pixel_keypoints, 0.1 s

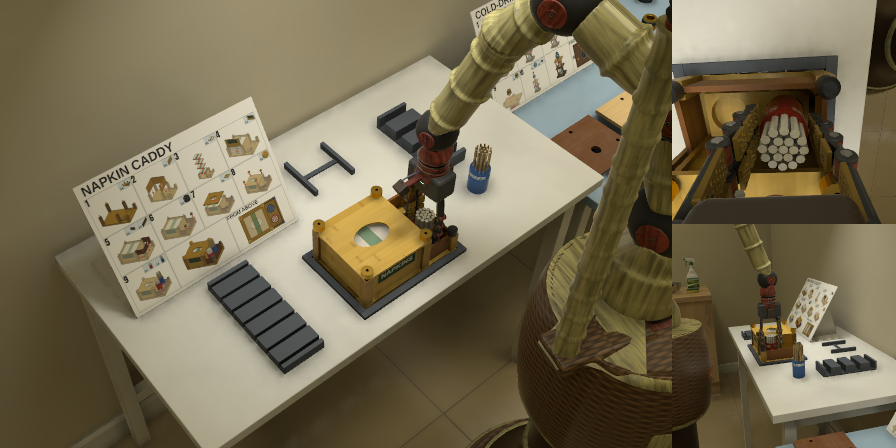R 189 4 1832, -1 66 75, 63 59 -51, 54. Base. Camera 1447, 0 -66 -75

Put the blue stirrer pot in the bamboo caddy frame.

R593441498575482499601517497 B500500500
